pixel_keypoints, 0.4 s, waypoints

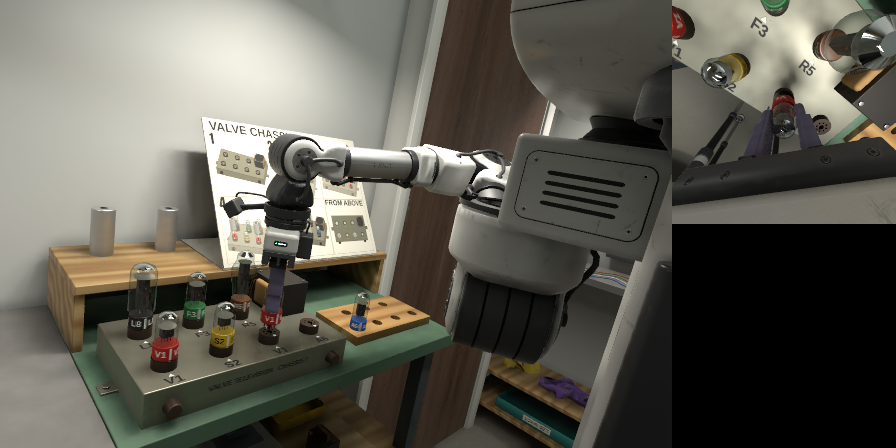R -97 119 669, -17 96 20, -4 -21 98, 28. Base. Camera 385, 16 -97 -20

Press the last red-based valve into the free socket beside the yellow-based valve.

R446526508435639528436631488 B500500500
